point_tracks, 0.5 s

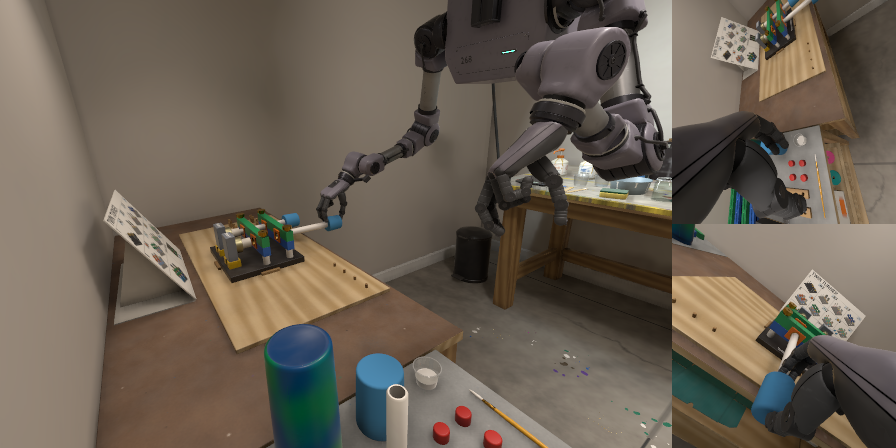R -11 -24 1181, -4 96 27, -85 11 -52, 49, tips 14 15 124, 23 79 125, 5 79 125, -12 43 56, -28 40 50. L 288 -3 484, 21 98 -3, 85 -20 -49, 65, tips 15 -7 125, 24 -86 125, 5 -87 125, -11 -40 66, -27 -37 60. Base. Camera 466, -5 -95 -32
0: (333.1, 183.7, 1.149)
1: (339.8, 215.5, 1.199)
2: (323.7, 217.4, 1.163)
3: (0.014, 0.015, 0.124)
4: (0.023, 0.079, 0.125)
5: (0.005, 0.079, 0.125)
6: (-0.012, 0.043, 0.056)
7: (-0.028, 0.040, 0.050)
10: (508.7, 143.2, 0.487)
11: (560.6, 215.0, 0.463)
12: (496.0, 226.4, 0.505)
13: (0.015, -0.007, 0.125)
14: (0.024, -0.086, 0.125)
15: (0.005, -0.087, 0.125)
16: (-0.011, -0.040, 0.066)
17: (-0.027, -0.037, 0.060)
base: (0.000, 0.000, 0.000)

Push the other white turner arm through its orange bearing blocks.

0: (320.4, 184.7, 1.121)
1: (326.6, 217.1, 1.168)
2: (313.2, 218.9, 1.141)
3: (0.018, 0.046, 0.116)
4: (0.022, 0.064, 0.123)
5: (0.005, 0.063, 0.121)
7: (-0.027, 0.039, 0.051)
10: (508.7, 143.2, 0.487)
11: (560.6, 215.0, 0.463)
12: (496.0, 226.5, 0.504)
13: (0.015, -0.007, 0.124)
14: (0.024, -0.086, 0.126)
15: (0.005, -0.088, 0.125)
16: (-0.011, -0.040, 0.065)
